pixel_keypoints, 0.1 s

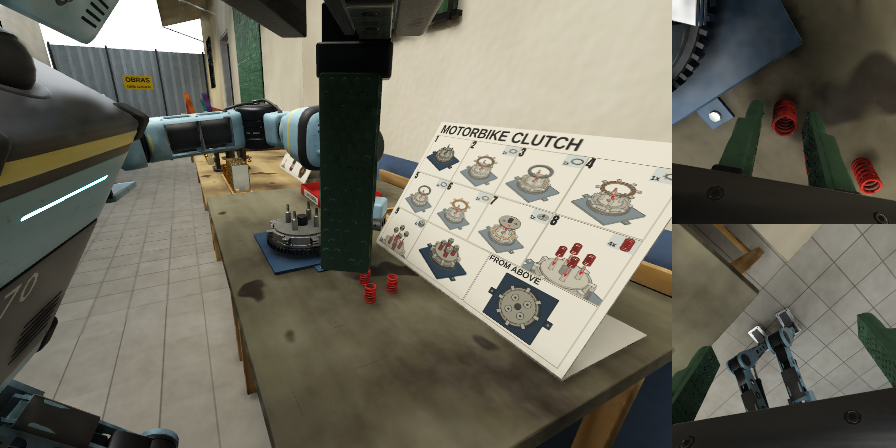R -4 29 76, -1 93 36, -14 36 -92, 110. L 30 66 603, -2 93 37, 94 14 -32, 32. Base. Camera 307, 1 -93 -36

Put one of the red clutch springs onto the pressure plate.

R465026504 L517460500522551506508547494
